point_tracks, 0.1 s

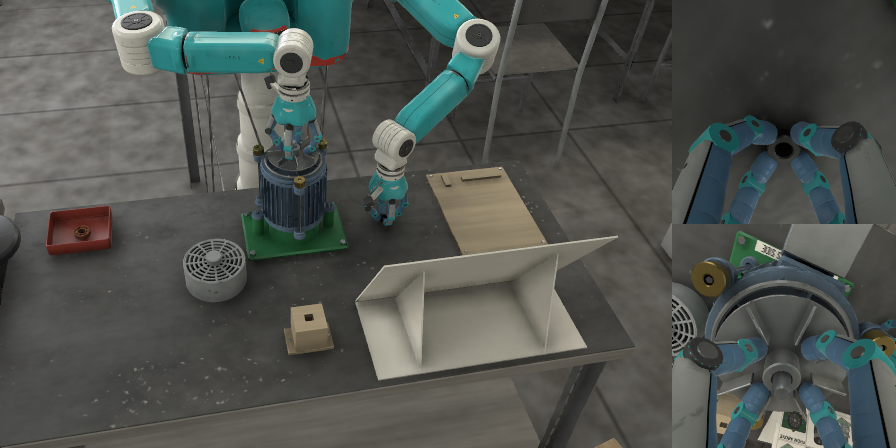R -85 -154 1444, -4 73 69, 98 16 -11, 37, tips 0 -25 123, 25 0 123, 0 26 123, -26 0 123. L 111 -19 1638, -4 73 68, -98 11 -18, 19, tips 0 16 123, 16 0 123, 0 -17 123, -17 0 123. Base. Camera 1118, 4 -73 -69
0: (292.8, 95.9, 1.362)
1: (279.1, 144.4, 1.447)
2: (306.8, 148.5, 1.441)
3: (0.000, -0.025, 0.123)
4: (0.025, 0.000, 0.123)
5: (0.000, 0.026, 0.123)
6: (-0.026, 0.000, 0.123)
10: (388.8, 174.2, 1.556)
11: (375.5, 215.8, 1.635)
12: (392.0, 214.0, 1.642)
13: (0.000, 0.016, 0.123)
14: (0.016, 0.000, 0.123)
15: (0.000, -0.017, 0.123)
16: (-0.017, 0.000, 0.123)
base: (0.000, 0.000, 0.000)

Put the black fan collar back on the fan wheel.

0: (292.5, 95.3, 1.360)
1: (277.7, 143.7, 1.446)
2: (307.7, 148.1, 1.439)
3: (0.000, -0.029, 0.123)
4: (0.029, 0.000, 0.123)
5: (0.000, 0.030, 0.123)
6: (-0.030, 0.000, 0.123)
10: (388.7, 173.7, 1.555)
11: (378.4, 215.0, 1.635)
12: (388.8, 213.8, 1.639)
13: (0.000, 0.007, 0.119)
14: (0.004, 0.000, 0.117)
15: (0.000, -0.005, 0.118)
16: (-0.005, 0.000, 0.117)
